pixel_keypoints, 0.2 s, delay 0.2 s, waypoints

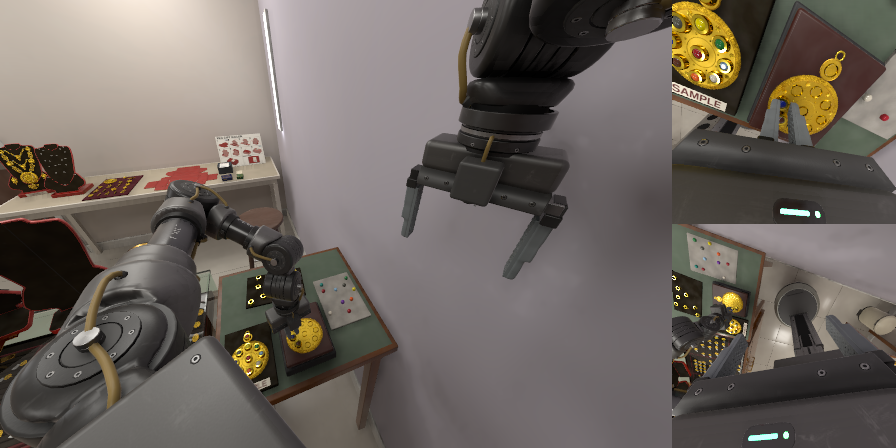R 147 25 278, 0 83 56, 78 35 -52, 110. L -129 318 662, 0 83 56, 82 -32 48, 13. Base. Camera 715, 0 -83 -56

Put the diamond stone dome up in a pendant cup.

R657381485568502490681566488 L465592549474625547462636542 B500500500
